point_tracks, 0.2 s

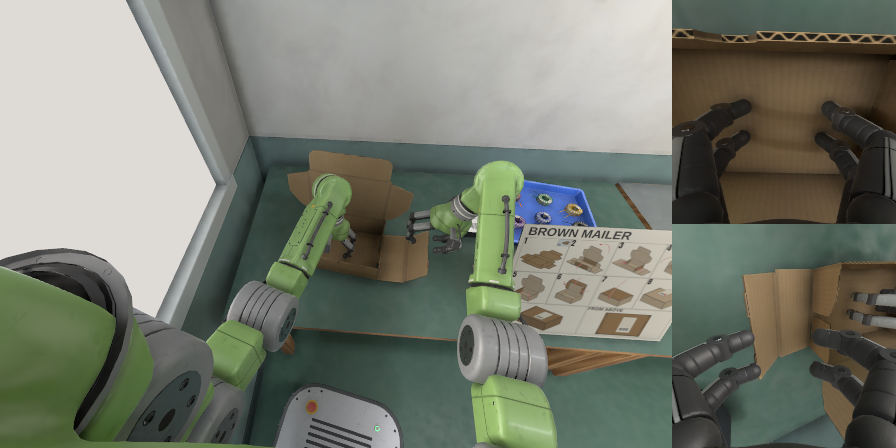R 231 46 740, -32 51 80, -92 -37 -14, 51, tips 18 -34 133, 18 33 133, -18 33 133, -18 -32 132. L -8 72 854, 1 58 81, -98 -17 13, 69, tips 19 44 146, 18 -40 146, -18 -45 147, -18 42 146. Base. Camera 1527, 0 -59 -80
0: (451.7, 216.5, 0.644)
1: (433.7, 244.9, 0.745)
2: (410.2, 235.3, 0.735)
3: (0.018, -0.034, 0.133)
4: (0.018, 0.033, 0.133)
5: (-0.018, 0.033, 0.133)
6: (-0.018, -0.032, 0.132)
10: (331.8, 223.9, 0.756)
11: (318.5, 244.0, 0.859)
12: (346.7, 249.3, 0.848)
13: (0.019, 0.044, 0.146)
14: (0.018, -0.040, 0.146)
15: (-0.018, -0.045, 0.147)
16: (-0.018, 0.042, 0.146)
base: (0.000, 0.000, 0.000)

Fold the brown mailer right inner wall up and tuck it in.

0: (452.9, 228.3, 0.681)
1: (435.6, 253.8, 0.781)
2: (414.7, 245.6, 0.773)
3: (0.018, -0.033, 0.132)
4: (0.018, 0.028, 0.131)
5: (-0.018, 0.028, 0.131)
6: (-0.018, -0.029, 0.131)
10: (330.8, 227.6, 0.768)
11: (316.9, 247.6, 0.870)
12: (346.4, 253.0, 0.857)
14: (0.018, -0.046, 0.148)
16: (-0.018, 0.056, 0.147)
